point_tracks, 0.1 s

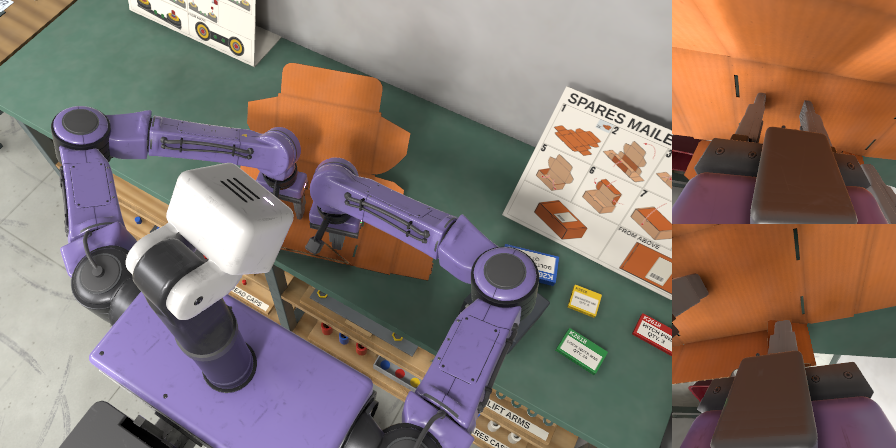R 5 34 1218, 3 49 87, 96 22 -16, 0. L -106 -34 1307, 3 49 87, 96 24 -17, 50. Base. Camera 1131, -3 -49 -87
0: (335.4, 209.7, 1.114)
1: (332.5, 238.8, 1.220)
2: (342.0, 241.0, 1.217)
10: (280.2, 176.6, 1.202)
11: (301.6, 211.0, 1.301)
12: (271.3, 203.5, 1.313)
base: (0.000, 0.000, 0.000)

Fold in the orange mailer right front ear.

0: (350.0, 207.1, 1.116)
1: (342.2, 235.6, 1.222)
2: (351.7, 238.0, 1.220)
10: (280.3, 179.4, 1.211)
11: (301.3, 213.8, 1.309)
12: (271.2, 206.1, 1.321)
base: (0.000, 0.000, 0.001)
